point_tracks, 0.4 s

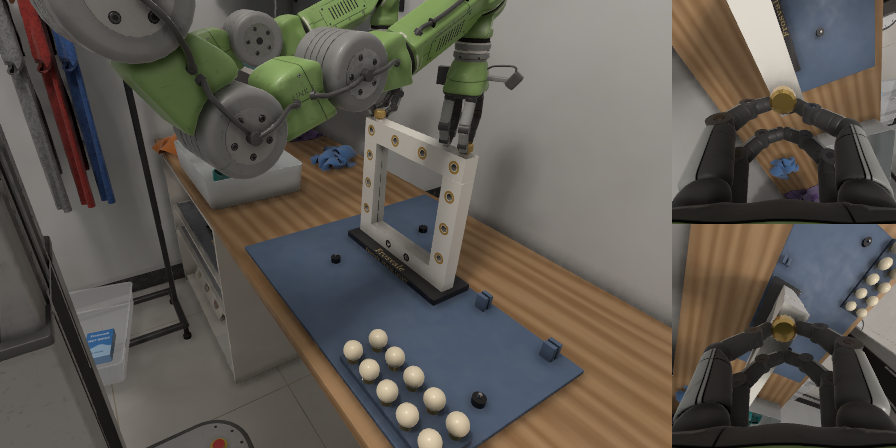R 229 -154 793, -2 87 49, -48 43 -77, 20, tips 18 -18 146, 18 18 146, -18 5 141, -18 -5 141. L 99 -275 1003, -2 86 50, -99 6 -14, 17, tips 18 15 145, 18 -18 145, -18 -4 140, -18 5 140. Base. Camera 1391, 2 -87 -50
0: (466.6, 75.9, 0.733)
1: (458.4, 139.0, 0.808)
2: (453.0, 144.8, 0.777)
3: (0.018, -0.018, 0.146)
4: (0.018, 0.018, 0.146)
5: (-0.018, 0.005, 0.141)
6: (-0.018, -0.005, 0.141)
10: (379.8, 55.3, 0.943)
11: (368.6, 108.7, 1.000)
12: (383.5, 108.4, 1.005)
13: (0.018, 0.015, 0.145)
14: (0.018, -0.018, 0.145)
15: (-0.018, -0.004, 0.140)
16: (-0.018, 0.005, 0.140)
base: (0.000, 0.000, 0.000)

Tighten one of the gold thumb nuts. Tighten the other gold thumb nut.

0: (471.0, 74.7, 0.740)
1: (466.0, 139.8, 0.802)
2: (454.5, 140.6, 0.797)
3: (0.018, 0.020, 0.121)
4: (0.018, -0.033, 0.105)
5: (-0.018, -0.031, 0.111)
6: (-0.018, 0.030, 0.112)
10: (387.0, 55.5, 0.934)
11: (379.8, 108.4, 1.001)
12: (386.8, 110.3, 0.987)
13: (0.018, -0.023, 0.120)
14: (0.018, 0.035, 0.104)
15: (-0.018, 0.032, 0.111)
16: (-0.018, -0.032, 0.110)
